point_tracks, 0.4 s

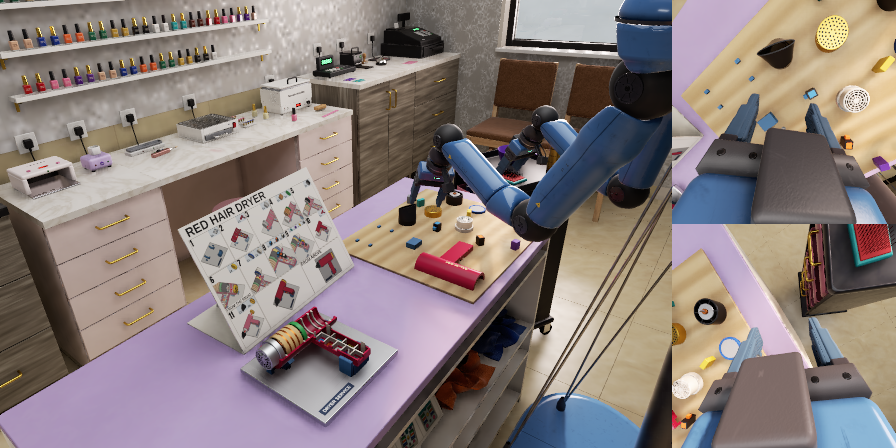R 577 -187 1645, -21 58 79, 87 -25 41, 68. L 261 -71 1434, -13 67 73, 99 10 8, 68. Base. Camera 730, -4 -89 -46
0: (526.0, 141.8, 1.551)
1: (497.8, 169.9, 1.627)
2: (517.0, 164.5, 1.664)
10: (436.1, 167.6, 1.346)
11: (439.4, 200.3, 1.437)
12: (409.9, 197.1, 1.430)
base: (0.000, 0.000, 0.000)

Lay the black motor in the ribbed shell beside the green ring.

0: (526.0, 141.8, 1.550)
1: (497.9, 169.9, 1.627)
2: (517.0, 164.5, 1.663)
10: (455.8, 161.3, 1.425)
11: (455.8, 184.9, 1.535)
12: (429.0, 185.2, 1.520)
